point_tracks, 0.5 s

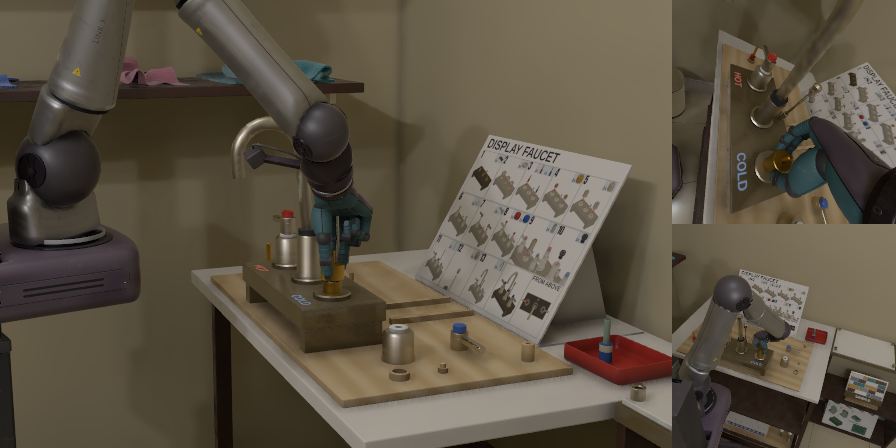R -5 60 1469, 0 98 20, 26 -19 95, 27, tips 16 24 124, 24 66 125, 6 66 125, -10 43 56, -22 42 51. Base. Camera 479, 0 -98 -20
0: (331.1, 183.1, 1.445)
1: (327.1, 268.2, 1.447)
2: (335.4, 260.8, 1.491)
3: (0.016, 0.024, 0.124)
4: (0.024, 0.066, 0.125)
5: (0.006, 0.066, 0.125)
6: (-0.010, 0.043, 0.056)
7: (-0.022, 0.042, 0.051)
base: (0.000, 0.000, 0.000)

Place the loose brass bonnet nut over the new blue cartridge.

0: (331.2, 186.0, 1.446)
1: (326.0, 269.6, 1.456)
2: (336.1, 264.9, 1.484)
3: (0.017, 0.044, 0.119)
4: (0.022, 0.055, 0.122)
5: (0.006, 0.056, 0.121)
7: (-0.021, 0.042, 0.051)
